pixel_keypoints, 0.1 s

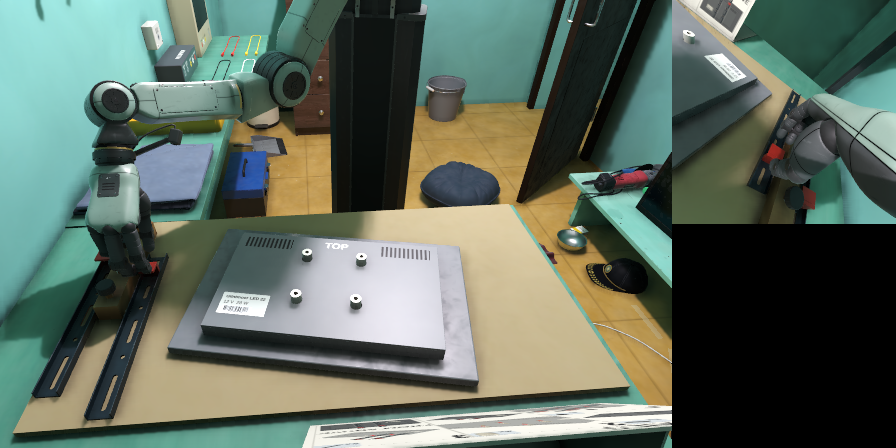R -347 55 766, 2 78 63, 7 63 -78, 38, tips 20 28 148, 31 85 150, 8 85 150, -13 48 80. Base. Camera 595, -1 -78 -62

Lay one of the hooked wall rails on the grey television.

R284463500311526503301563498t500498500i500501500m500501500r500500501 B500500500
